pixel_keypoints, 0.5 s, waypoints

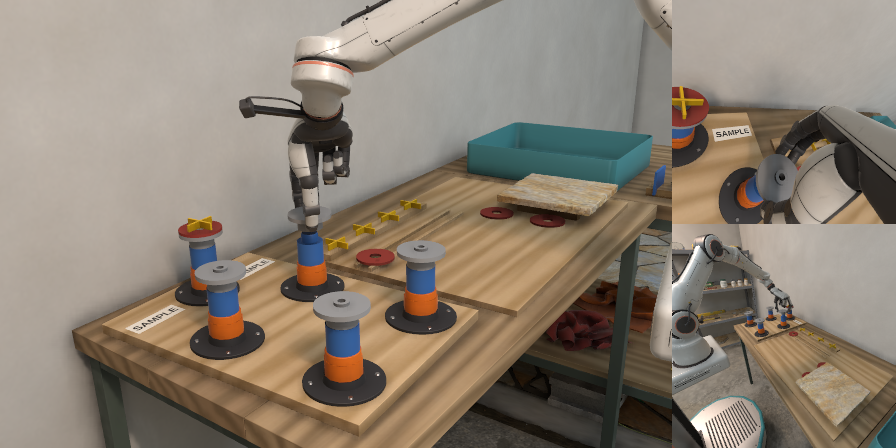R -46 -24 1162, 3 94 34, -12 -33 94, 66, tips 21 20 177, 34 109 178, 9 107 178, -14 60 80, -31 59 73. Base. Camera 1355, -4 -94 -34

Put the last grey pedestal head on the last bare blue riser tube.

R468382504472492510469473498t501508500i500496500m500496499r500500500l501500500 B500500500
